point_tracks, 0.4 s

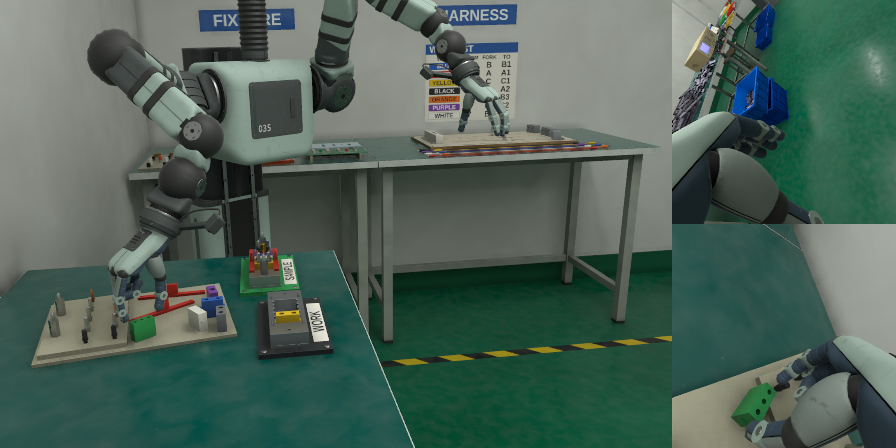R -287 126 911, 3 96 28, -71 22 -67, 27, tips 13 12 105, 13 66 106, 5 37 62, -8 34 55. L 315 -207 1351, 3 96 28, -66 -19 73, 81, tips 13 10 103, 18 -89 104, 3 -89 105, -11 -90 102. Base. Camera 416, -3 -96 -27
0: (130.4, 230.2, 0.878)
1: (154.8, 303.2, 0.926)
2: (125.6, 313.0, 0.895)
3: (0.013, 0.012, 0.105)
4: (0.013, 0.066, 0.106)
5: (0.005, 0.037, 0.062)
6: (-0.008, 0.034, 0.055)
10: (480.9, 72.3, 1.318)
11: (460.2, 126.8, 1.388)
12: (498.3, 130.5, 1.315)
13: (0.013, 0.010, 0.103)
14: (0.018, -0.089, 0.104)
15: (0.003, -0.089, 0.105)
16: (-0.011, -0.090, 0.102)
base: (0.000, 0.000, 0.000)

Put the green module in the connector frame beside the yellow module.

0: (129.7, 234.2, 0.877)
1: (154.3, 307.0, 0.926)
2: (125.1, 316.9, 0.895)
3: (0.012, 0.012, 0.105)
10: (481.0, 72.3, 1.318)
11: (460.3, 126.9, 1.388)
12: (498.3, 130.5, 1.315)
